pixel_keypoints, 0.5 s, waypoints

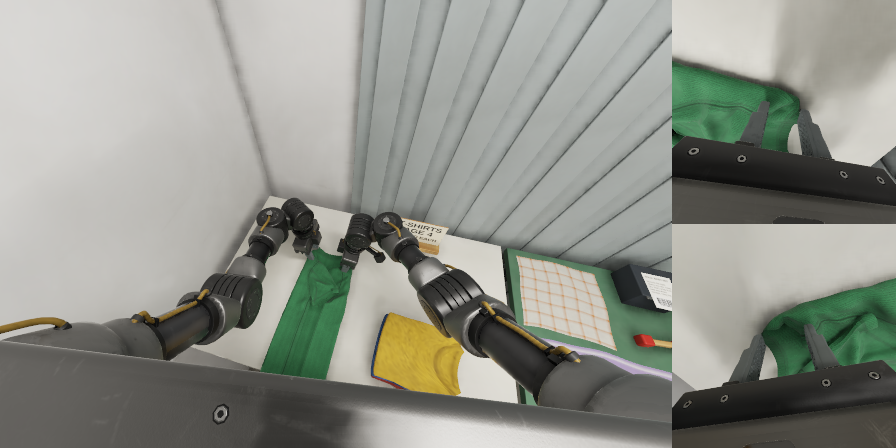R 37 127 875, -14 52 84, -27 80 -54, 50. L -80 95 899, 14 59 79, 27 -79 54, 37. Base. Head 6 54. Camera 821, 0 -59 -81

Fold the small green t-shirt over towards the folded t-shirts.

R517534526512547520507573517 L470514525479535520474555517 B500500500
